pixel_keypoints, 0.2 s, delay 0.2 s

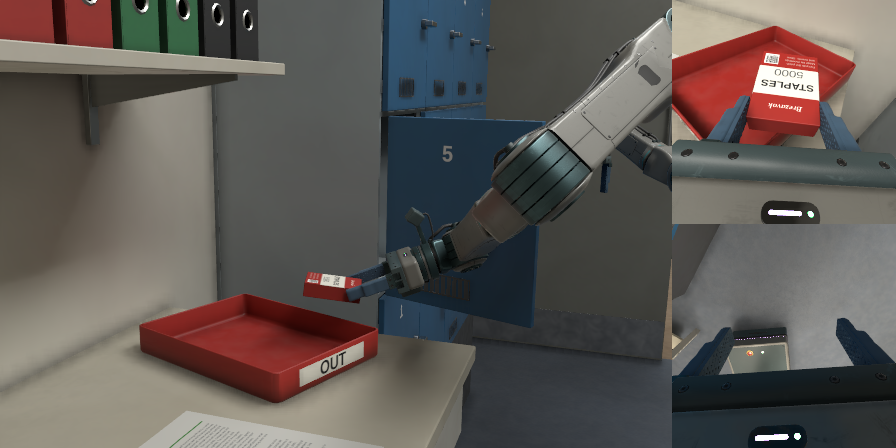R 700 -95 1955, 0 98 19, 91 -8 41, 110. L 30 112 1257, -94 33 5, -1 -20 98, 71. Camera 1256, 0 -98 -19

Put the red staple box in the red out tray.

R752383500 L516557494454587488454606495
